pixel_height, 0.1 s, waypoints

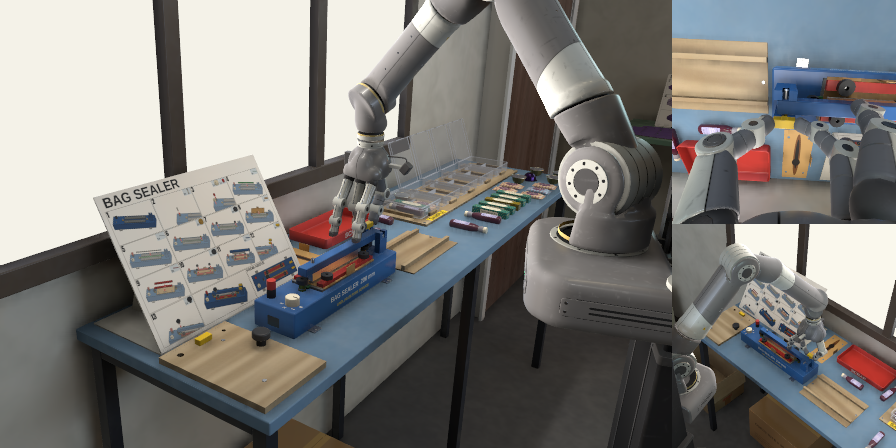R 87 481 1376, 1 100 3, -57 3 -82, 24, tips 0 -25 175, 30 95 176, 0 23 177, -30 95 176. Base. Camera 595, 1 34 94, 100 -3 0

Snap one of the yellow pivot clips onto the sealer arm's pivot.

R367217118499499499486t500528488i500500500m500457477r500500500 B500500500
